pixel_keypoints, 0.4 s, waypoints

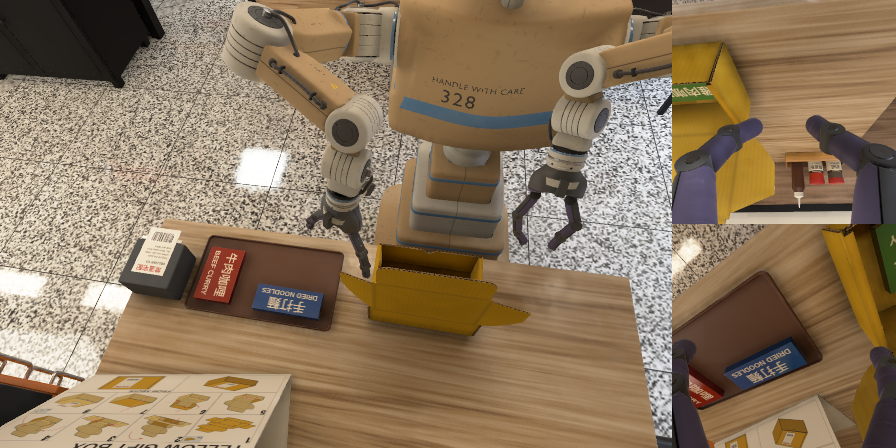R 2 49 850, -6 62 78, 70 58 -41, 126, tips 0 -81 142, 0 81 143. L 386 31 792, -8 89 45, 97 17 -18, 36, tips 0 27 146, 0 -26 147. Base. Camera 882, -8 -50 -86

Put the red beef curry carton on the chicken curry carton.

R438486519430494529449580515t500499500i500500500 L720435500716526499683517501t500501500i500500500 B500500500
